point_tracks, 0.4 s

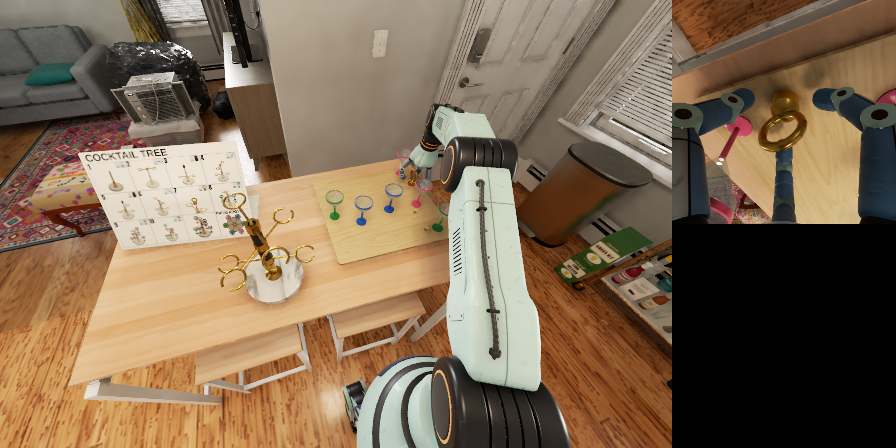R 301 -180 919, -4 53 85, -56 69 -46, 59, tips 0 -38 147, 32 19 147, -33 19 147. Base. Head -16 52. Camera 1550, 0 -62 -79
0: (424.5, 151.9, 0.817)
1: (417.4, 170.2, 0.937)
2: (408.9, 182.5, 0.901)
3: (0.000, -0.038, 0.147)
4: (0.032, 0.019, 0.147)
5: (-0.033, 0.019, 0.147)
base: (0.000, 0.000, 0.000)
head: (-0.278, 0.908)

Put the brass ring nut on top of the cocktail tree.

0: (423.0, 155.9, 0.830)
1: (416.2, 173.3, 0.950)
2: (407.7, 185.6, 0.914)
5: (-0.032, 0.019, 0.147)
